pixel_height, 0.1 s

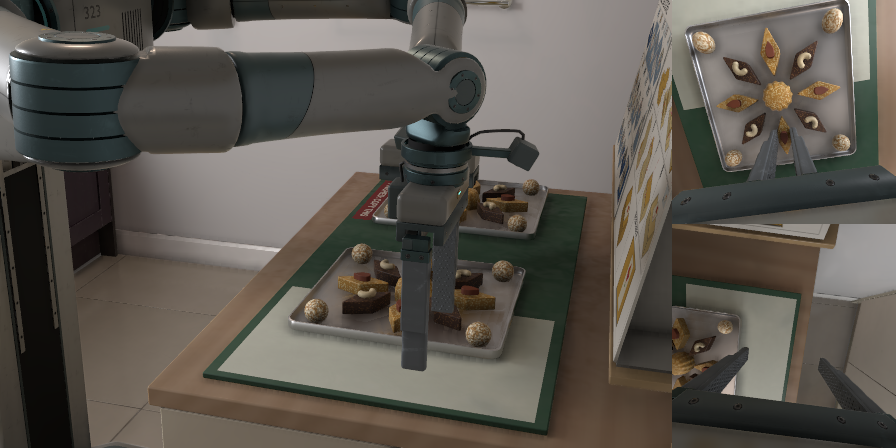R 100 424 852, 0 100 0, -31 0 -95, 128. L 129 475 1171, 0 100 0, -95 0 32, 22. Base. Camera 518, 0 34 94, 100 0 0

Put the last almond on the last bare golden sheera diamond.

L425258043500500500506 B500500500
